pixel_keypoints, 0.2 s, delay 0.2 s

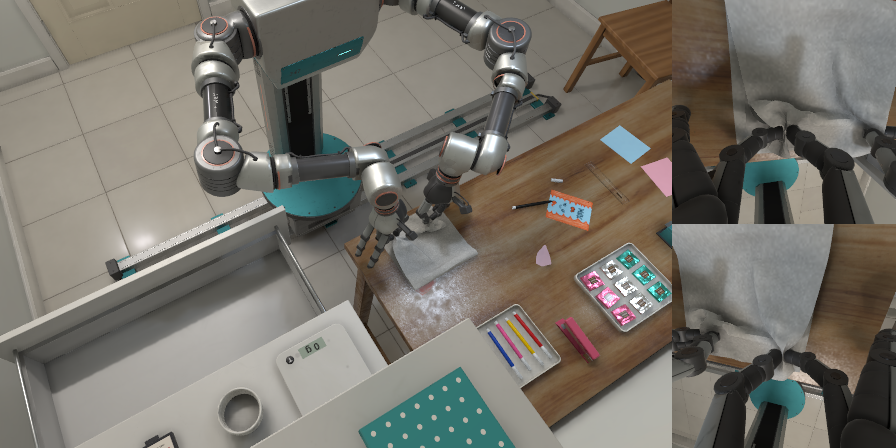R 146 27 1203, 21 47 86, -73 65 -18, 0, tips 0 -11 145, 23 100 132, 0 7 145, -23 99 132. L 250 -17 1247, -13 64 76, -86 31 -40, 1, tips 0 11 145, 23 -100 131, 0 -8 145, -23 -39 146. Base. Camera 1857, 1 -49 -87

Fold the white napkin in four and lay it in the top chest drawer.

R549480500t500503499i500503498m500494497r500500501 L604442497589491499592488496t500497499i500500500m500508497r500500500 B500500500
